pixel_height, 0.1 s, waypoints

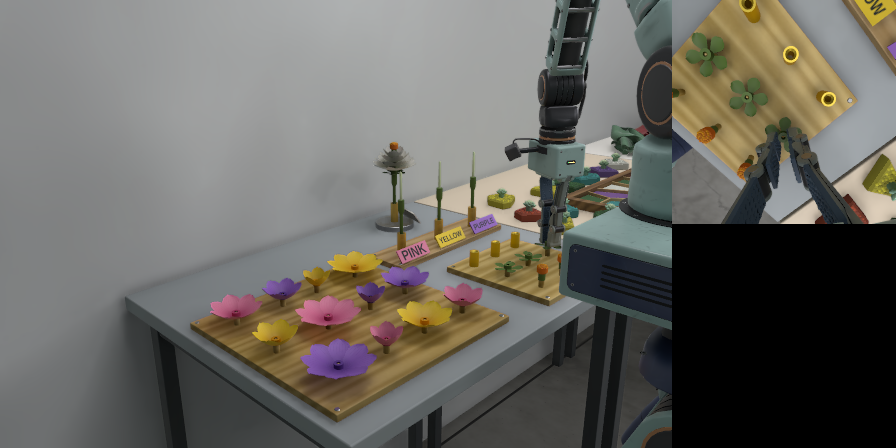R 399 432 1173, 1 100 -1, -26 1 96, 13. Base. Camera 475, -1 32 95, 100 4 0

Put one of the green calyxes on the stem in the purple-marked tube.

R544211085500500500495 B500500500
